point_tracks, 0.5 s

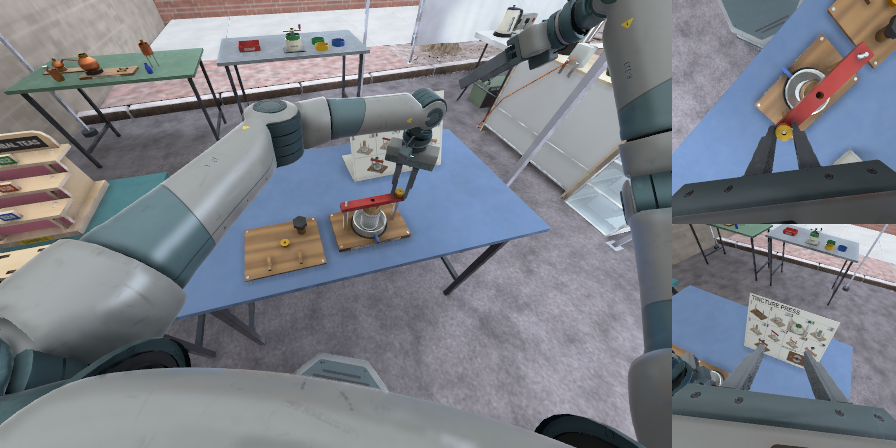R 367 -382 589, -35 -6 93, 87 -40 30, 71. L 203 -102 712, 0 61 80, -92 -31 24, 28. Base. Camera 663, 0 -61 -80
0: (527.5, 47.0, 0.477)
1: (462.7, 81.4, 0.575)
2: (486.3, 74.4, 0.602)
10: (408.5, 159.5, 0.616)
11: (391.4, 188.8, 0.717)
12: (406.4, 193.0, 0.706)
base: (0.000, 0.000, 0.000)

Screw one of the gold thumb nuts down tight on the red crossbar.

0: (527.5, 47.0, 0.477)
1: (462.7, 81.4, 0.575)
2: (486.3, 74.4, 0.603)
10: (408.7, 159.4, 0.616)
11: (394.4, 187.1, 0.722)
12: (403.7, 194.7, 0.701)
